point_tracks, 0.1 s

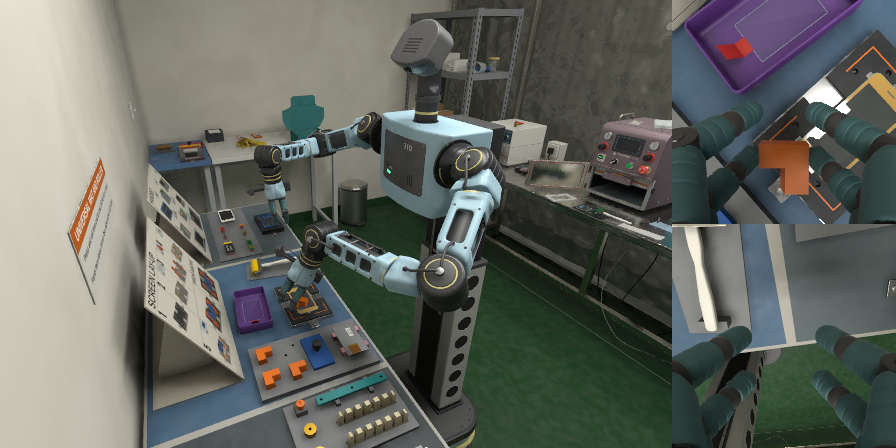R -194 -24 1303, 10 88 47, -26 -43 86, 42, tips 19 -29 131, 19 29 131, -19 29 131, -19 -29 131. L -121 194 1014, -40 75 52, 32 -42 85, 28, tips 19 22 131, 19 -22 131, -19 -24 132, -19 24 132. Base. Camera 708, -1 -89 -45
0: (272.7, 184.0, 1.246)
1: (280.2, 220.0, 1.276)
2: (277.8, 212.5, 1.329)
3: (0.019, -0.029, 0.131)
4: (0.019, 0.029, 0.131)
5: (-0.019, 0.029, 0.131)
6: (-0.019, -0.029, 0.131)
10: (305.9, 264.2, 0.951)
11: (293.7, 290.3, 1.034)
12: (286.2, 300.6, 0.993)
13: (0.019, 0.022, 0.131)
14: (0.019, -0.022, 0.131)
15: (-0.019, -0.024, 0.132)
16: (-0.019, 0.024, 0.132)
base: (0.000, 0.000, 0.000)

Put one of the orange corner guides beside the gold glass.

0: (272.7, 184.0, 1.246)
1: (280.2, 219.9, 1.276)
2: (277.8, 212.5, 1.330)
3: (0.019, -0.030, 0.131)
5: (-0.019, 0.030, 0.131)
6: (-0.019, -0.030, 0.131)
10: (306.7, 253.0, 1.001)
11: (302.1, 275.8, 1.097)
12: (289.7, 283.0, 1.065)
15: (-0.019, -0.013, 0.129)
16: (-0.019, 0.013, 0.129)
